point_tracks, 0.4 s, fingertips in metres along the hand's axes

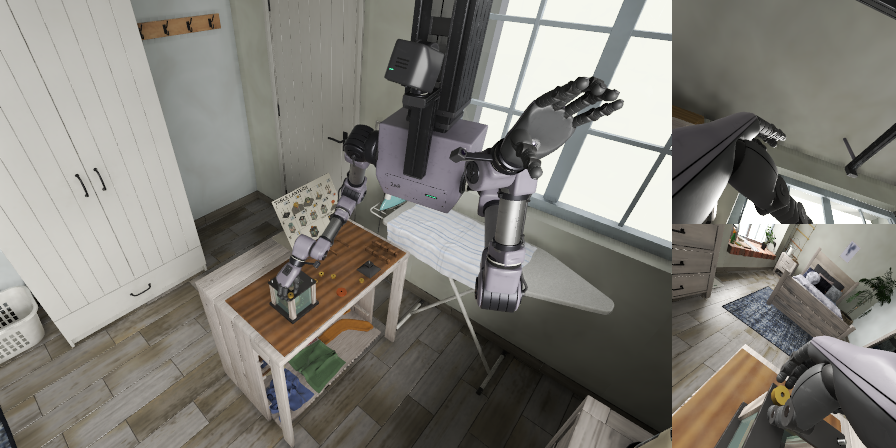R -186 290 1511, 0 79 61, -68 45 -58, 32, tips 15 23 125, 23 70 125, 5 70 126, -11 40 66, -27 38 59. L 295 -122 483, -10 38 -92, -35 85 39, 96, tips 15 12 123, 26 -105 124, 5 -106 125, -16 -106 122, -40 -102 103. Base. Camera 1322, 0 -79 -61
0: (287.5, 272.9, 1.438)
1: (294.4, 290.1, 1.526)
2: (285.0, 297.2, 1.496)
3 thumb: (0.015, 0.023, 0.125)
4 index: (0.023, 0.070, 0.125)
5 middle: (0.005, 0.070, 0.126)
6 ring: (-0.011, 0.040, 0.066)
7 little: (-0.027, 0.038, 0.059)
10: (525.1, 118.8, 0.593)
11: (534.6, 170.1, 0.506)
12: (586.9, 86.1, 0.460)
13 thumb: (0.015, 0.012, 0.123)
14 index: (0.026, -0.105, 0.124)
15 middle: (0.005, -0.106, 0.125)
16 ring: (-0.016, -0.106, 0.122)
17 little: (-0.040, -0.102, 0.103)
base: (0.000, 0.000, 0.000)

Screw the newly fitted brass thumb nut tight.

0: (287.6, 272.6, 1.438)
1: (289.9, 288.6, 1.532)
2: (289.7, 298.2, 1.491)
3 thumb: (0.015, 0.023, 0.124)
4 index: (0.022, 0.069, 0.125)
5 middle: (0.005, 0.071, 0.125)
6 ring: (-0.012, 0.040, 0.065)
10: (525.0, 118.8, 0.593)
11: (534.5, 170.1, 0.506)
12: (586.8, 86.1, 0.461)
